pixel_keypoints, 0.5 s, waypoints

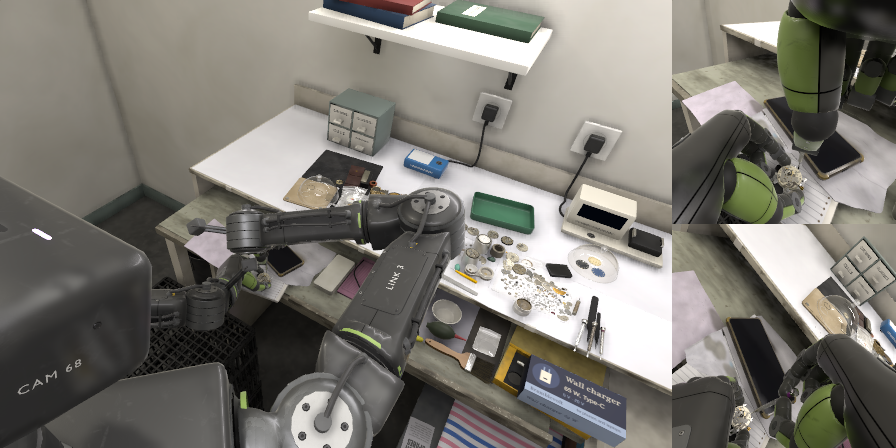R -148 67 876, -2 68 74, 15 -73 67, 0, tips 18 37 106, 19 52 108, 7 45 63, -11 43 56, -22 42 51. L -167 120 911, 51 29 81, 49 67 -55, 15, tips 15 -25 124, 16 -66 126, 6 -44 71, -10 -41 63, -22 -39 57. Camera 1544, 7 -74 -67

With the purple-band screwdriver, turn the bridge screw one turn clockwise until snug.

R432465479436531481439521482t501505498i501496498m500500500r500500500l500500500 L385559493430586490421563497t499508500i499492500m500500503r500500502l501500501
